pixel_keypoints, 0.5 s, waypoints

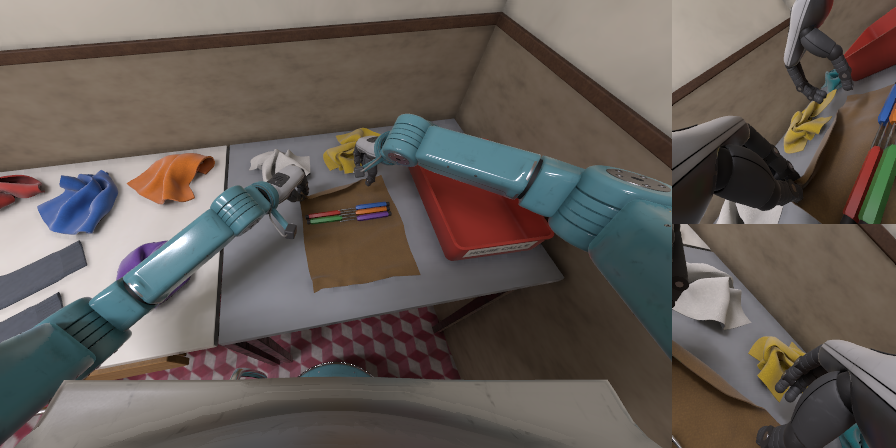R 73 -130 662, -2 49 87, -30 -83 46, 40, tips 15 19 124, 21 75 125, 4 75 125. L -84 -77 645, 18 20 96, -35 93 -12, 0, tips 15 -39 125, 21 -52 126, 5 -49 126. Base. Head 0 57. Camera 555, 0 -54 -84

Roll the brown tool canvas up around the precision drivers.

R539366516535434516526404517t500499500i500501500m500501500 L450427490464458494467446494t501486495i499511496m500505498 B500500500
